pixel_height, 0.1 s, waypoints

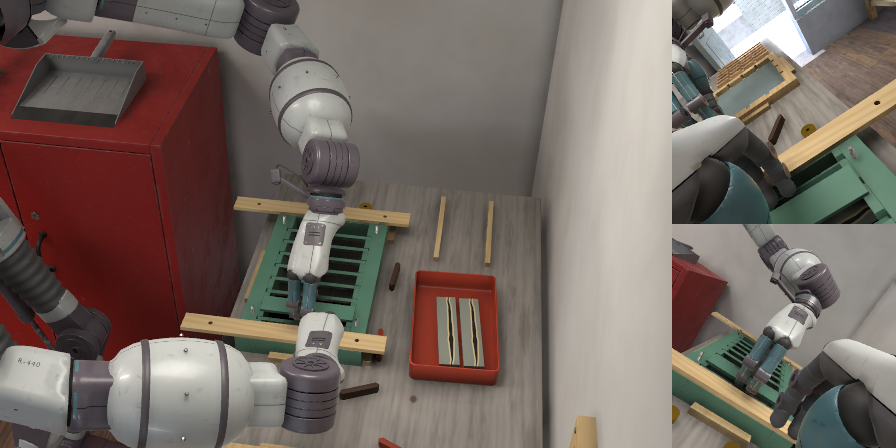R -30 1068 976, 7 91 40, 16 -41 90, 22, tips 21 37 153, 33 79 154, 9 79 154. L -55 1110 1161, 0 100 -1, 17 1 99, 40, tips 21 -28 153, 33 -88 155, 9 -88 154. Base. Camera 1167, 0 63 78, 100 1 0

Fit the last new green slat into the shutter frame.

R320361098498500500499t500500500i500499500m500500500 L308301052499501500501t500500500i500500500m500501500 B500500500
